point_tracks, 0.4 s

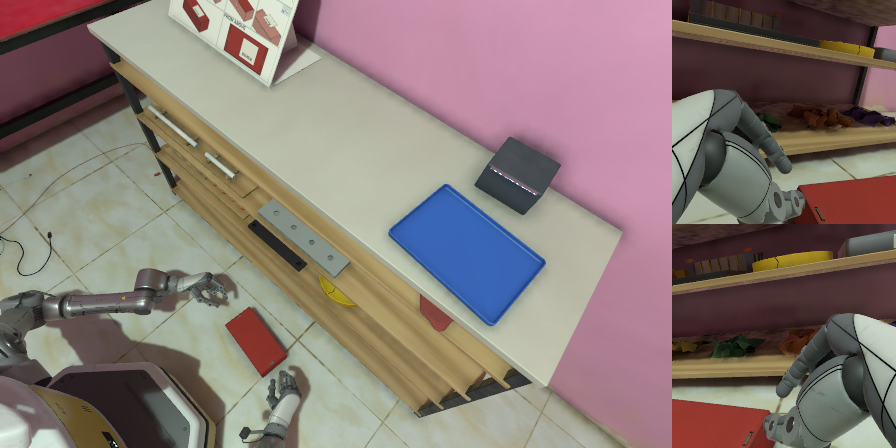R -181 481 1145, -36 -29 89, 75 -65 9, 9, tips 16 32 134, 17 68 135, 7 47 81, -11 44 72. L -398 261 1262, 61 70 36, -72 69 -12, 10, tips 15 -32 134, 17 -68 135, 6 -48 80, -11 -44 71. Base. Camera 1372, 9 -53 -84
0: (286.3, 405.6, 1.039)
1: (273.3, 380.7, 1.144)
2: (280.5, 374.2, 1.146)
3: (0.016, 0.032, 0.134)
4: (0.017, 0.068, 0.135)
5: (0.007, 0.047, 0.081)
6: (-0.011, 0.044, 0.072)
10: (192.9, 276.1, 1.219)
11: (215.9, 302.0, 1.261)
12: (222.4, 295.8, 1.264)
13: (0.015, -0.032, 0.134)
14: (0.017, -0.068, 0.135)
15: (0.006, -0.048, 0.080)
16: (-0.011, -0.044, 0.071)
base: (0.000, 0.000, 0.000)

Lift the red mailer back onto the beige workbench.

0: (279.4, 404.9, 1.096)
1: (268.0, 381.1, 1.202)
2: (275.0, 375.0, 1.205)
4: (0.017, 0.069, 0.135)
6: (-0.011, 0.043, 0.071)
10: (198.9, 289.3, 1.263)
11: (220.8, 313.9, 1.305)
12: (227.1, 308.0, 1.308)
14: (0.016, -0.068, 0.135)
15: (0.006, -0.047, 0.080)
